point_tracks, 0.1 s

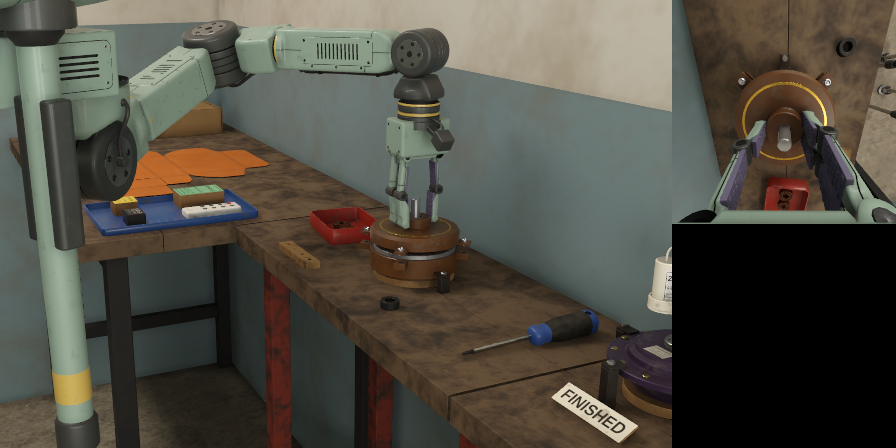R 124 -19 1400, 0 96 29, -90 12 -41, 44. Base. Camera 1282, 0 -96 -28
0: (417.0, 134.7, 1.366)
1: (432.6, 208.2, 1.413)
2: (396.8, 213.0, 1.387)
base: (0.000, 0.000, 0.000)

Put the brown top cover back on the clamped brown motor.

0: (415.8, 134.9, 1.369)
1: (429.6, 208.9, 1.413)
2: (399.1, 213.1, 1.391)
